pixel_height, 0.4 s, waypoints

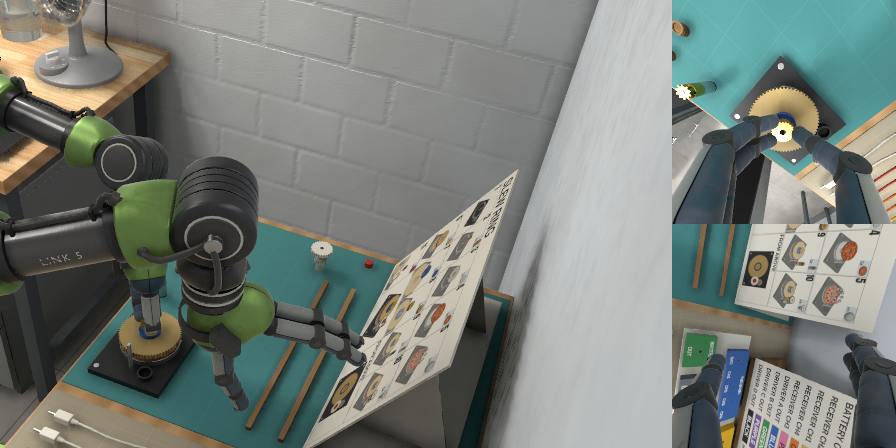R 23 621 511, 62 78 5, 78 -62 5, 126, tips 0 -75 146, 12 74 147, -12 74 147. L -182 792 733, 0 100 1, 32 1 -95, 14, tips 0 17 144, 12 -14 146, -12 -14 146. Camera 854, 7 62 78, 99 -11 0

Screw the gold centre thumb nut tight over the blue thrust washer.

R293373233i500500500m500500500 L146318063499620500486t500489496i500508497m500507497
